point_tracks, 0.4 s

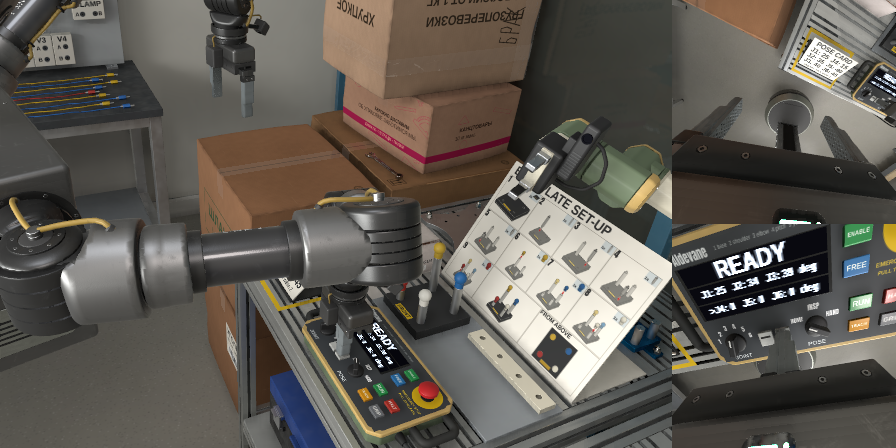R 13 223 1161, -5 84 53, 43 50 -75, 0. L -209 -247 1283, -6 84 53, 61 45 -65, 110. Base. Camera 862, 6 -85 -53
0: (346.6, 294.1, 1.097)
1: (339.9, 342.4, 1.168)
2: (344.8, 349.6, 1.153)
10: (229.0, 39.9, 1.219)
11: (247.3, 110.6, 1.240)
12: (214.9, 89.3, 1.325)
base: (0.000, 0.000, 0.000)

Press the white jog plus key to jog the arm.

0: (346.2, 297.5, 1.101)
1: (339.5, 345.4, 1.173)
2: (344.4, 352.6, 1.158)
10: (229.0, 39.9, 1.220)
11: (247.3, 110.6, 1.241)
12: (215.0, 89.3, 1.326)
